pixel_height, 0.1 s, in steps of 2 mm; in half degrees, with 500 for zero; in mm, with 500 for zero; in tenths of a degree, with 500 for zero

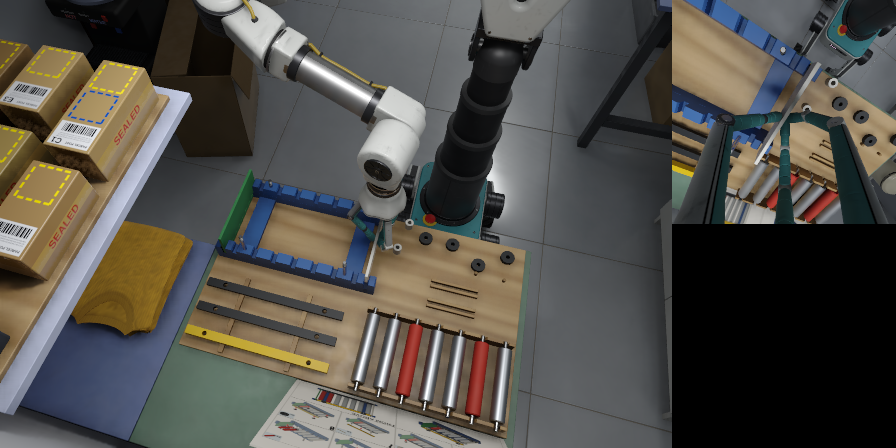R 73 898 472, 1 100 1, 96 -1 -27, 0, tips 0 -9 197, 4 4 197, -4 4 197. Base. Camera 1765, -1 87 49, 100 2 0

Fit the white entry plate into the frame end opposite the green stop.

R376243421500500500532t500525490i473482484m526483485
